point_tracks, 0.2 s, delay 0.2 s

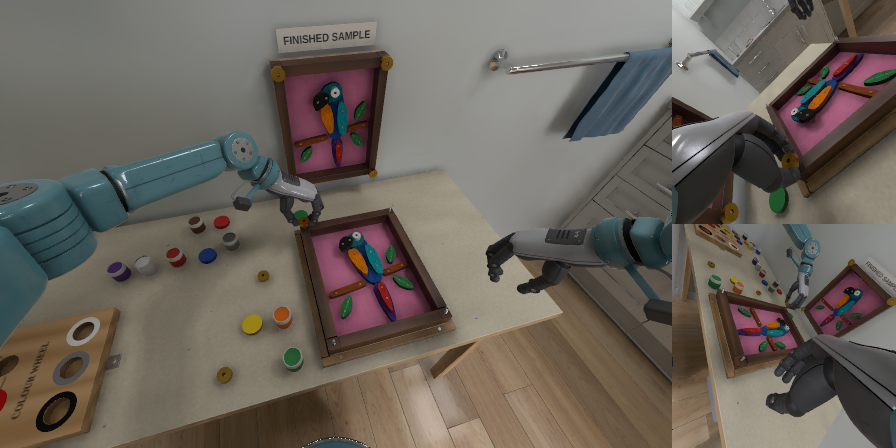R 294 94 463, 0 66 75, -76 -49 42, 27, tips 15 26 125, 24 67 126, 6 68 125. L -76 -9 645, 1 67 75, -97 20 -16, 19, tips 14 -29 124, 23 -63 125, 6 -63 125. Base. Head 0 49. Camera 555, 0 -66 -75
0: (552.5, 233.6, 0.373)
1: (524.5, 286.9, 0.453)
2: (495.8, 270.9, 0.473)
3: (0.015, 0.026, 0.125)
4: (0.024, 0.067, 0.126)
5: (0.006, 0.068, 0.125)
10: (296.4, 179.0, 0.556)
11: (294.2, 220.9, 0.642)
12: (310.5, 217.6, 0.649)
13: (0.014, -0.029, 0.124)
14: (0.023, -0.063, 0.125)
15: (0.006, -0.063, 0.125)
base: (0.000, 0.000, 0.000)
head: (0.000, 0.849)

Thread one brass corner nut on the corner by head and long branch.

0: (552.5, 233.7, 0.373)
1: (524.6, 287.0, 0.453)
2: (495.7, 270.9, 0.473)
3: (0.015, 0.025, 0.125)
10: (296.6, 178.3, 0.559)
11: (297.0, 219.5, 0.646)
12: (307.1, 217.6, 0.650)
13: (0.015, -0.039, 0.122)
14: (0.023, -0.059, 0.124)
15: (0.006, -0.058, 0.123)
head: (-0.001, 0.849)
